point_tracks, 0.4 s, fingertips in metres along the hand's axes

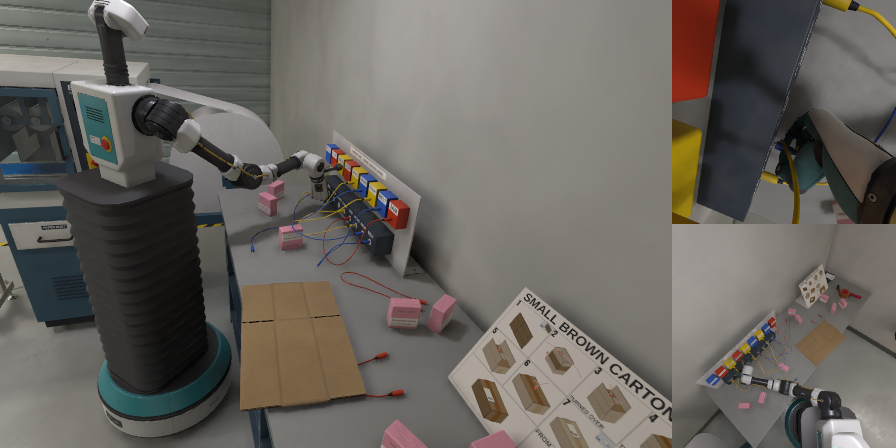R -54 -143 1738, 6 3 100, 9 100 -3, 0, tips 16 37 105, 18 58 107, 7 44 64, -10 41 58, -20 39 54. Base. Camera 764, 9 -88 -47
0: (321.0, 189.6, 1.619)
1: (323.3, 190.5, 1.739)
2: (323.6, 194.7, 1.738)
3 thumb: (0.016, 0.037, 0.105)
4 index: (0.018, 0.058, 0.107)
5 middle: (0.007, 0.044, 0.064)
6 ring: (-0.010, 0.041, 0.058)
7 little: (-0.020, 0.039, 0.054)
base: (0.000, 0.000, 0.000)

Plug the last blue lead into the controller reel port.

0: (323.8, 188.5, 1.620)
1: (326.0, 189.4, 1.740)
2: (326.4, 193.6, 1.739)
3 thumb: (0.022, 0.060, 0.090)
4 index: (0.025, 0.033, 0.088)
6 ring: (-0.010, 0.041, 0.057)
